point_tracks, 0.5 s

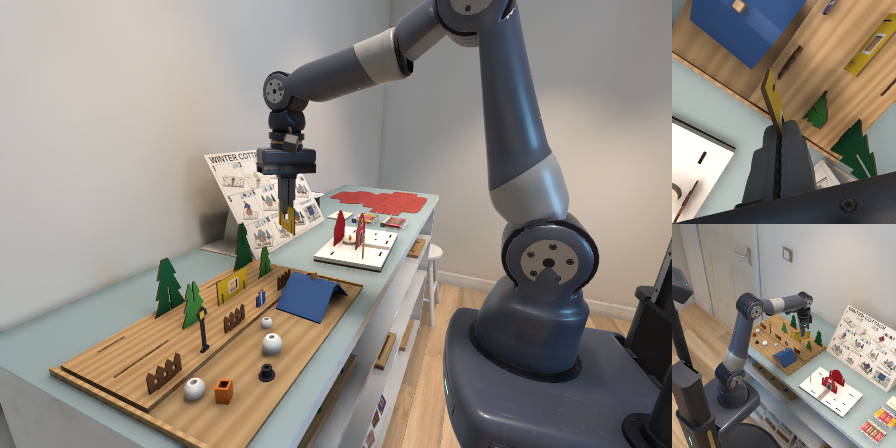R -104 -35 682, -5 95 30, -87 11 -49, 2. Base. Camera 356, 3 -95 -30
0: (285.7, 148.0, 0.646)
1: (290.5, 205.9, 0.687)
2: (280.7, 206.8, 0.677)
base: (0.000, 0.000, 0.000)

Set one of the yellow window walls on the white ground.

0: (323.2, 150.4, 0.751)
1: (324.6, 200.1, 0.795)
2: (319.2, 201.5, 0.780)
